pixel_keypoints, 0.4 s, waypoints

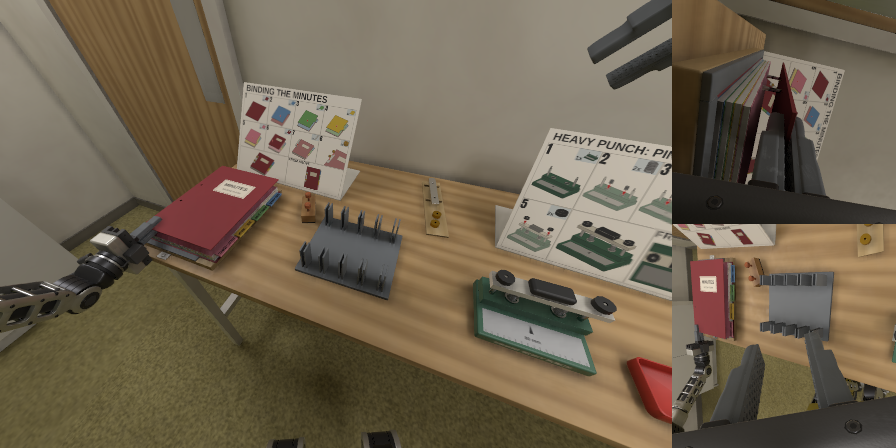R 288 -168 243, -47 27 84, 85 41 34, 34. L -462 -4 609, 26 -68 68, 0 -71 -71, 3. Base. Camera 492, 0 -71 -71

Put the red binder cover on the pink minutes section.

R932083495 L278554497319495501321501492 B500500500
